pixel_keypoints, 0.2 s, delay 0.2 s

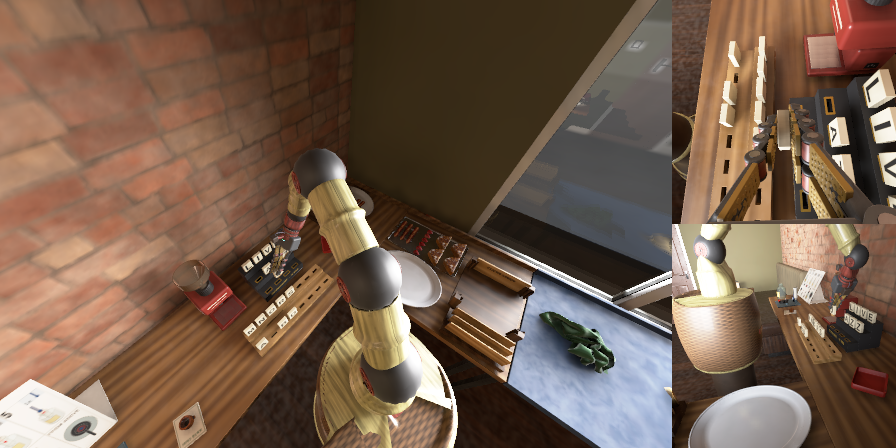R -251 193 950, -38 87 31, -78 -48 41, 13. Base. Camera 1043, 0 -65 -76

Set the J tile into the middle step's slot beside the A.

R428529499421566502419563496 B500500500
